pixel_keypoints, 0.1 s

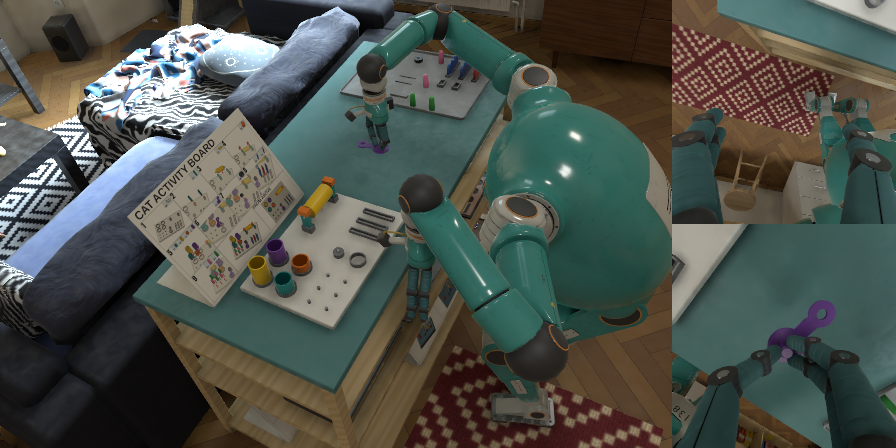R 121 -221 1597, 15 67 73, -33 -67 67, 5, tips 0 -11 145, 12 11 146, -12 11 147. L 173 113 1131, 14 68 72, 29 -72 62, 126, tips 0 75 145, 12 -74 147, -12 -74 147. Base. Camera 1923, -14 -68 -72

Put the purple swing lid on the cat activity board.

R534346473540403476537398473t500511495i500492497m500491497 L586525500595543500580632500 B500500500
